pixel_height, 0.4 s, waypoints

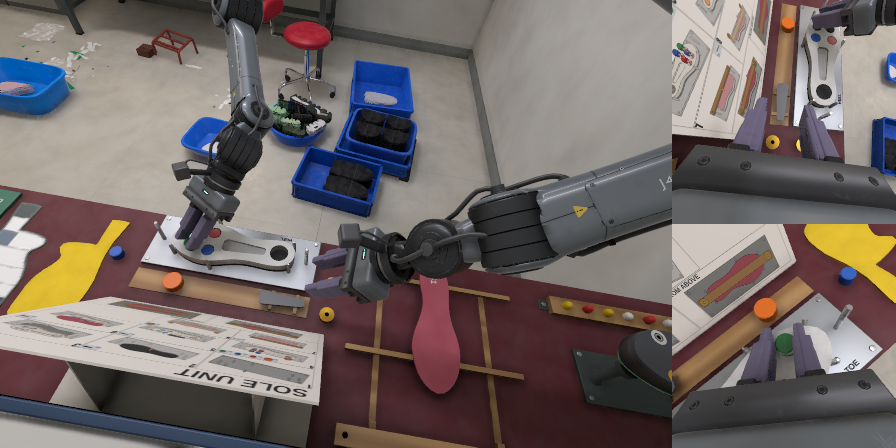R -237 583 361, -48 66 -58, -77 0 64, 24. L 23 479 239, -68 72 14, 20 0 98, 40. Base. Camera 646, 8 81 58, 99 -10 0

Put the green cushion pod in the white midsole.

R189239056501500500476 L319276167500500500500 B500500500
